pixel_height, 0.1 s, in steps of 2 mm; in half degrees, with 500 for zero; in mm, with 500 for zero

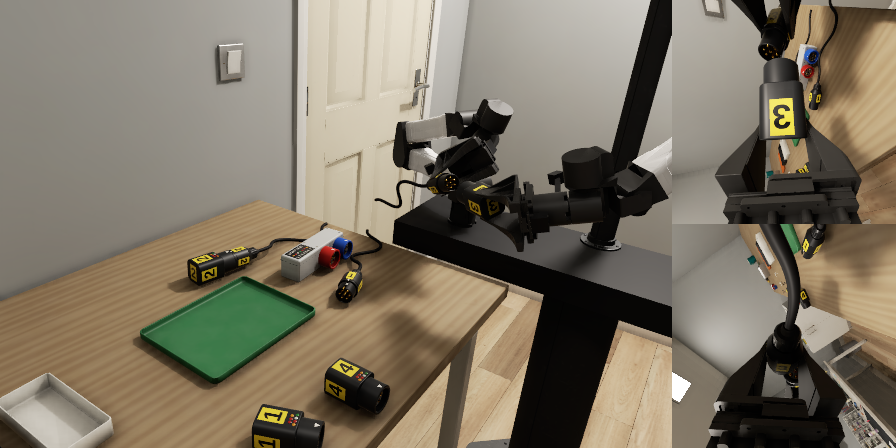R 233 378 1058, -51 22 -83, 60 78 -16, 40. L 289 364 917, -89 30 34, 34 94 6, 50. Camera 1385, 2 41 91, 100 -4 0

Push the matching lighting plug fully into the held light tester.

R440183504500499503490 L483203511500500500490
